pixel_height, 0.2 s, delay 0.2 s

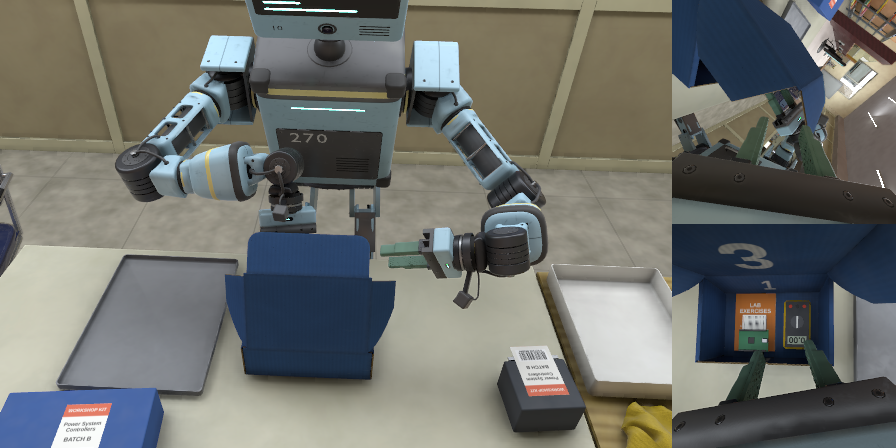R -85 764 824, 5 91 -42, -98 -3 -18, 50. L 111 671 755, -91 32 27, -39 -86 -32, 40. Base. Camera 934, 1 62 79, 100 -1 0

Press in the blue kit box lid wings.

R242244225484465506490 L391256256458513472500 B500500500
